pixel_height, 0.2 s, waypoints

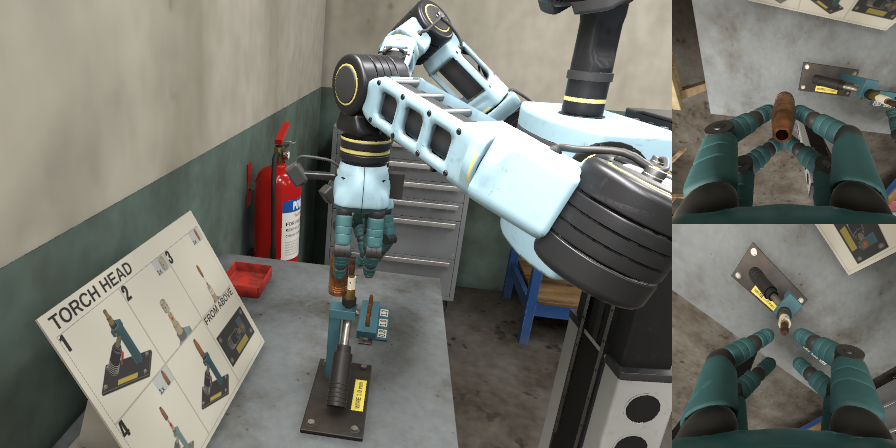R 68 351 840, 0 100 0, -58 0 81, 19, tips 19 -18 131, 19 18 131, -19 18 131, -19 -17 131. L 42 277 621, -1 100 0, 1 0 100, 16, tips 19 16 129, 19 -16 130, -19 -5 130, -19 5 130. Base. Camera 602, 2 34 94, 100 -7 0

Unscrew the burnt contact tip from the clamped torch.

R362261236500539500492t500502499i500497499m500497499r500504499 L354263326500500500485t500473486i500544466m500540463r500460463 B500500500
